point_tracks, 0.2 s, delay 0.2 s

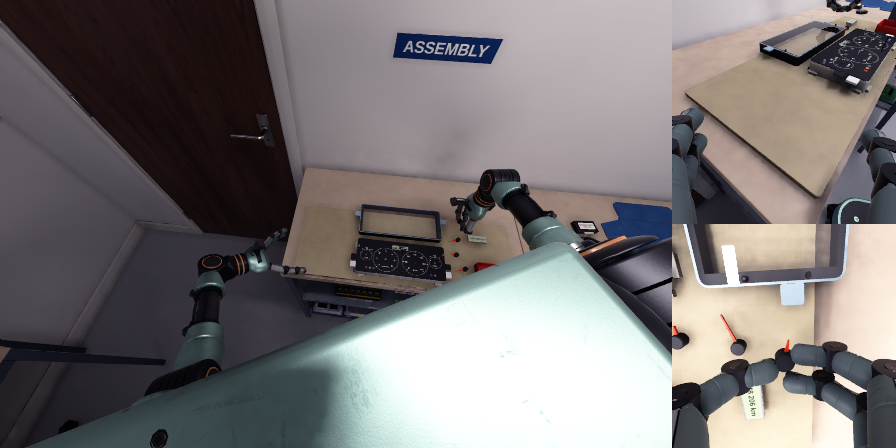R 435 -5 890, 0 45 89, 13 -88 45, 5, tips 0 -13 129, 12 13 131, -12 6 130. L -142 86 816, 79 -17 59, 49 76 -43, 126, tips 0 75 145, 12 -74 147, -12 -74 147. Base. Head -20 60. Camera 828, 0 -50 -87
0: (477.0, 203.5, 0.783)
1: (460.3, 224.7, 0.885)
2: (459.6, 218.2, 0.896)
3: (0.000, -0.013, 0.129)
4: (0.012, 0.013, 0.131)
5: (-0.012, 0.006, 0.130)
10: (253.7, 259.5, 0.746)
11: (300.3, 268.9, 0.785)
12: (281.3, 232.1, 0.848)
13: (0.000, 0.075, 0.145)
14: (0.012, -0.074, 0.147)
15: (-0.012, -0.074, 0.147)
base: (0.000, 0.000, 0.000)
head: (-0.350, 1.046)

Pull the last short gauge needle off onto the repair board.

0: (479.2, 206.6, 0.811)
1: (463.0, 226.2, 0.913)
2: (462.4, 221.3, 0.922)
3: (0.000, -0.010, 0.128)
4: (0.012, 0.010, 0.130)
5: (-0.012, 0.007, 0.130)
10: (253.6, 259.6, 0.746)
11: (300.2, 269.0, 0.785)
12: (281.2, 232.2, 0.848)
head: (-0.349, 1.046)
